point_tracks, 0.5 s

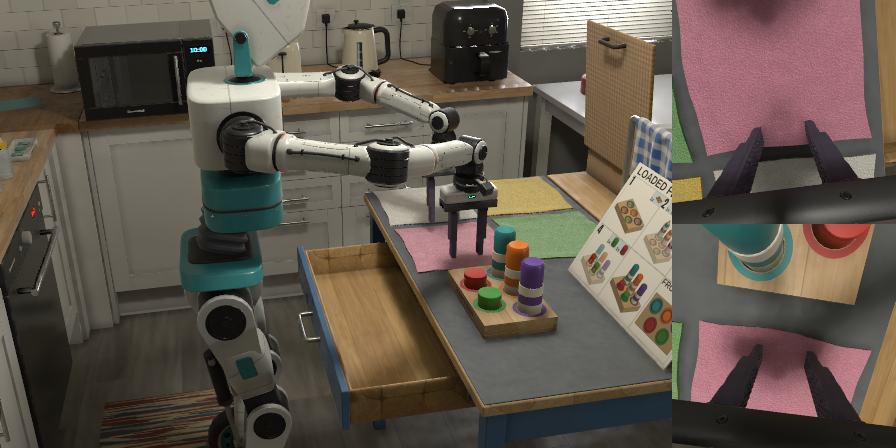R 317 64 1928, 3 91 42, -98 10 -15, 56. L 287 -20 2103, 4 95 32, -98 9 -15, 56. Base. Camera 1776, -3 -91 -42
0: (467.1, 204.2, 1.877)
1: (480.1, 247.7, 1.933)
2: (450.3, 251.1, 1.922)
10: (443.2, 171.8, 2.065)
11: (429.2, 216.7, 2.097)
12: (456.7, 214.1, 2.109)
base: (0.000, 0.000, 0.000)

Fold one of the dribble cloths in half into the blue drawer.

0: (466.5, 210.0, 1.884)
1: (479.5, 253.1, 1.940)
2: (449.8, 256.5, 1.929)
10: (443.0, 178.3, 2.072)
11: (429.1, 223.0, 2.105)
12: (456.5, 220.2, 2.117)
